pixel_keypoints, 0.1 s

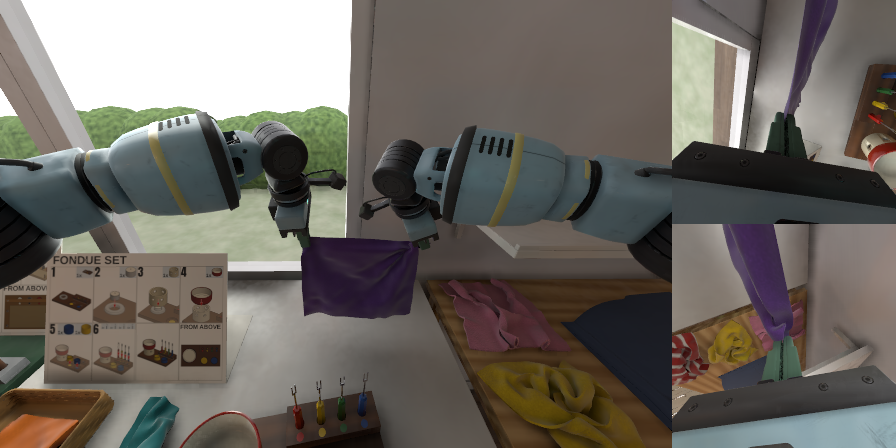R 192 41 492, 44 60 66, -7 -72 70, 2. L -66 35 484, 9 69 71, 1 72 -70, 3. Base. Head 0 29. Camera 577, 0 -88 -48

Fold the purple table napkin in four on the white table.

R568465560582518558580510547 L458451556469518548470504554 B500500500 E501500
